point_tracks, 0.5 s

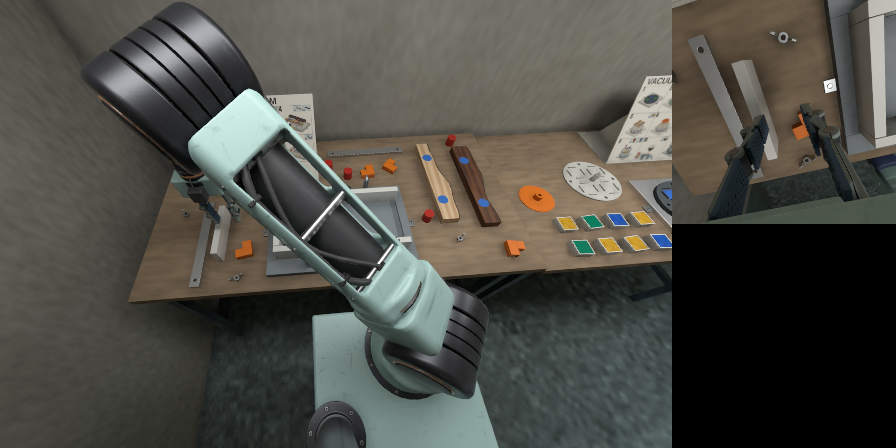R -312 -23 717, 1 53 85, 100 -8 4, 46. Base. Head -5 58. Camera 1553, 0 -53 -85
0: (205.8, 187.2, 0.615)
1: (212.6, 215.7, 0.716)
2: (236.4, 213.9, 0.718)
base: (0.000, 0.000, 0.000)
head: (-0.086, 1.011)

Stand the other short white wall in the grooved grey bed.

0: (187.6, 189.0, 0.613)
1: (196.7, 217.2, 0.713)
2: (220.6, 215.5, 0.716)
